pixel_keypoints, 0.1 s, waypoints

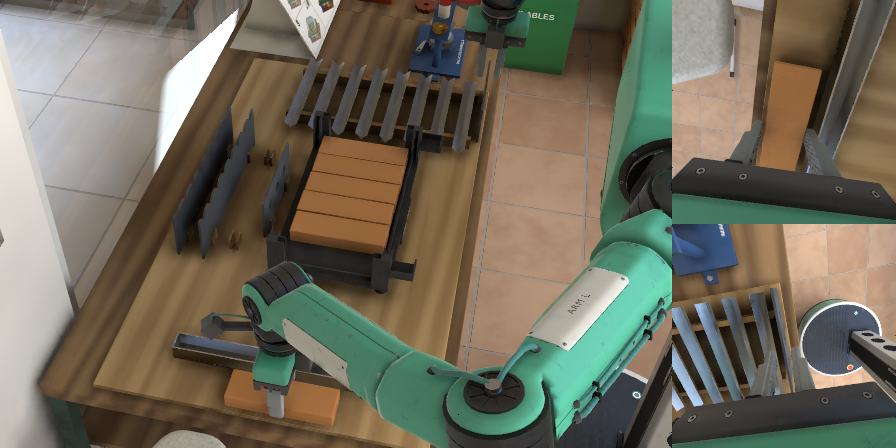R 291 -292 1719, -2 70 71, 98 16 -13, 20. L -77 239 1293, -2 71 71, 21 -69 69, 54. Base. Camera 1121, 2 -71 -71

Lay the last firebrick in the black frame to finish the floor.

R661188500641267500662272500 L444670499449733489443761511 B500501500
